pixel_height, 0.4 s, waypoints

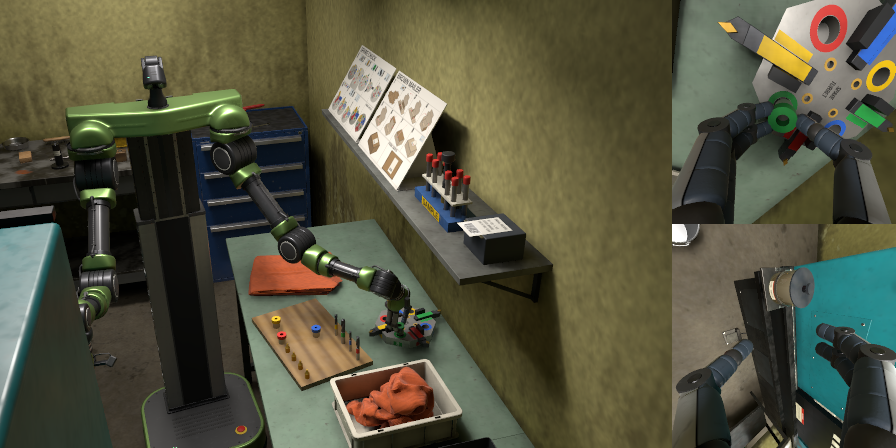R -635 1135 1208, 17 74 -65, 20 -67 -71, 70, tips 0 -44 146, 12 43 147, -12 43 147. L 198 1312 1799, 8 99 11, 64 -14 76, 22, tips 0 20 144, 12 -19 146, -12 -18 146. Base. Camera 1386, -1 46 89, 100 1 0

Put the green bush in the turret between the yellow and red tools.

R085412250500500500501t500499500i500501500m500501500 L399325068500500500485t500481492i500517494m500516494 B500500500
